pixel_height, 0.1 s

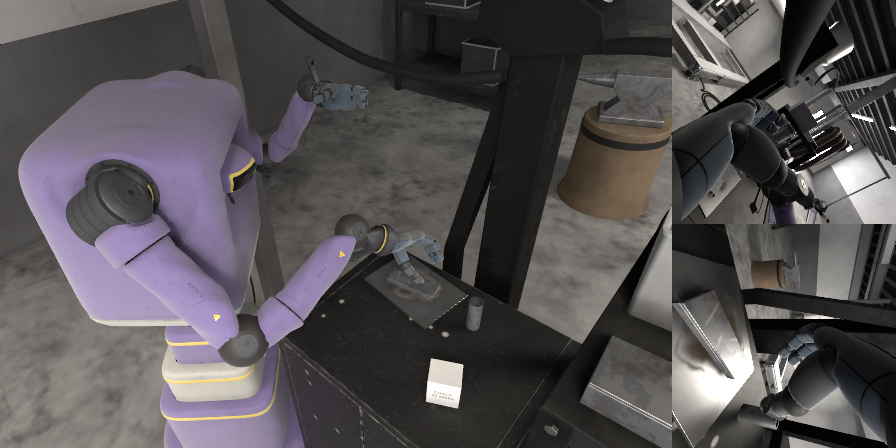R 144 687 707, 59 71 -38, 62 -10 78, 57, tips 17 4 105, 26 77 106, 7 77 106. L -21 400 960, -11 -15 -98, -99 -6 12, 83, tips 17 11 104, 26 -92 107, 7 -92 107. Camera 783, -5 62 79, 100 8 0

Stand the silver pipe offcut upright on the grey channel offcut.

R440274101492492498501t500500500i500500500m500500500 L340099383500500500500
